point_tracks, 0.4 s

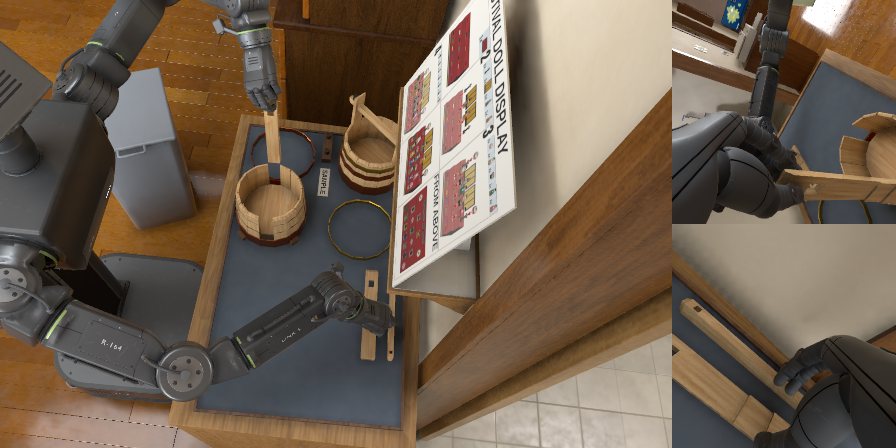R 78 213 1166, -6 46 89, 99 10 2, 42, tips 12 12 104, 20 66 106, 6 67 105, -8 34 56, -18 33 50. L -134 -242 1062, 30 50 81, 11 -87 49, 2, tips 12 -31 105, 21 -46 105, 5 -46 106, -9 -36 47, -18 -35 43. Base. Camera 1183, 6 -46 -89
0: (378.0, 301.7, 1.059)
1: (356.7, 318.3, 1.165)
2: (384.5, 320.9, 1.166)
3: (0.012, 0.012, 0.104)
4: (0.020, 0.066, 0.106)
5: (0.006, 0.067, 0.105)
6: (-0.008, 0.034, 0.056)
7: (-0.018, 0.033, 0.050)
10: (241.7, 57.2, 0.964)
11: (269.4, 98.0, 1.067)
12: (267.5, 106.5, 1.056)
13: (0.012, -0.031, 0.105)
14: (0.021, -0.046, 0.105)
15: (0.005, -0.046, 0.106)
16: (-0.009, -0.036, 0.047)
17: (-0.018, -0.035, 0.043)
base: (0.000, 0.000, 0.000)

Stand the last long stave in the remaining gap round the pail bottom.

0: (378.0, 301.8, 1.059)
1: (356.6, 318.3, 1.165)
2: (384.6, 321.0, 1.166)
6: (-0.009, 0.033, 0.055)
10: (242.2, 61.5, 0.974)
11: (269.4, 102.0, 1.077)
12: (267.7, 109.5, 1.067)
13: (0.012, -0.044, 0.100)
14: (0.019, -0.042, 0.103)
15: (0.005, -0.039, 0.102)
17: (-0.018, -0.034, 0.043)
